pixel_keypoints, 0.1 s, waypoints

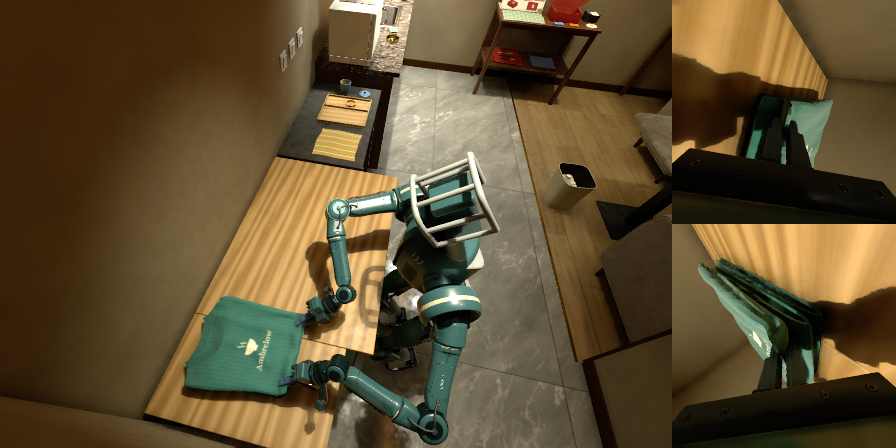R -132 362 1097, -81 56 19, 54 58 60, 7. L -169 515 978, -84 41 36, -54 -58 -60, 7. Base. Camera 1159, 3 -60 -80

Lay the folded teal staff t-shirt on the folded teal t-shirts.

R489622500460644496466650502 L477723500443733497451738503 B500500500
